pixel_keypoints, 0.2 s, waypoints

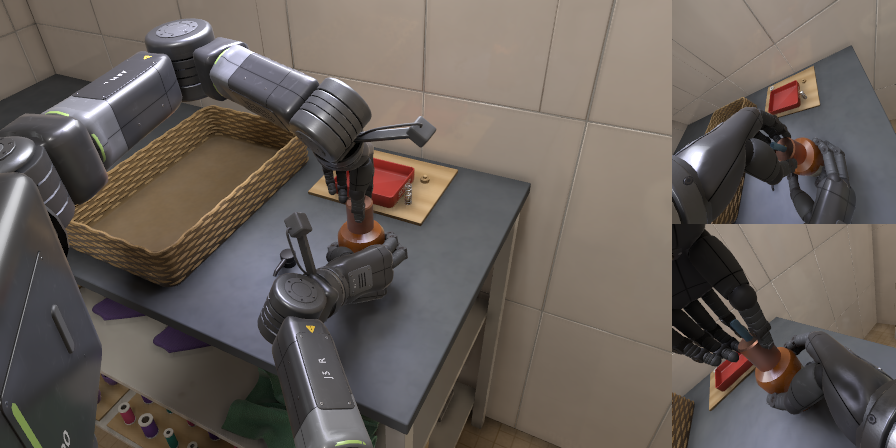R 39 33 879, -5 -24 97, 99 -10 2, 64, tips 15 9 124, 24 88 125, 6 88 125, -10 43 56, -22 42 51. L 35 -29 831, 7 78 62, -12 63 -77, 31, tips 16 -25 124, 23 -70 126, 4 -71 125, -12 -64 122, -28 -66 110. Base. Camera 1472, -7 -78 -63

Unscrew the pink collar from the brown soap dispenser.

R533570503503537503546530502t501547486i498474497m499473494r500500500l501499500 L519362501525479508519459494t506460483i496526491m500514495r500500500l500500500 B500500500
